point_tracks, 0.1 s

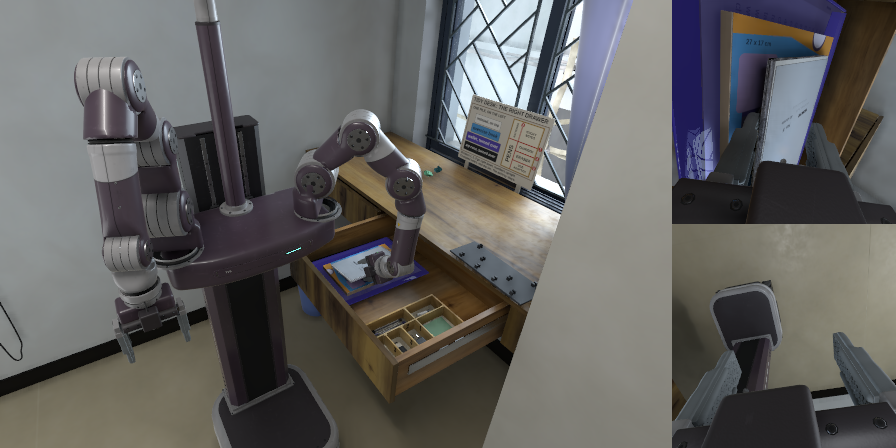R -351 237 809, 0 85 53, -86 27 -43, 94. L 99 155 1380, -39 17 91, -32 -95 4, 49. Base. Camera 1696, -1 -84 -54
0: (142.8, 296.6, 0.746)
1: (187.3, 331.2, 0.834)
2: (127.0, 354.0, 0.785)
10: (381.8, 266.2, 1.271)
11: (361.1, 259.1, 1.381)
12: (367.6, 278.5, 1.379)
base: (0.000, 0.000, 0.000)

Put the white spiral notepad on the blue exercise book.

0: (141.9, 296.8, 0.746)
1: (186.6, 331.3, 0.833)
2: (126.3, 354.2, 0.785)
10: (382.4, 264.0, 1.262)
11: (362.2, 260.7, 1.375)
12: (370.3, 281.0, 1.364)
base: (0.000, 0.000, -0.001)
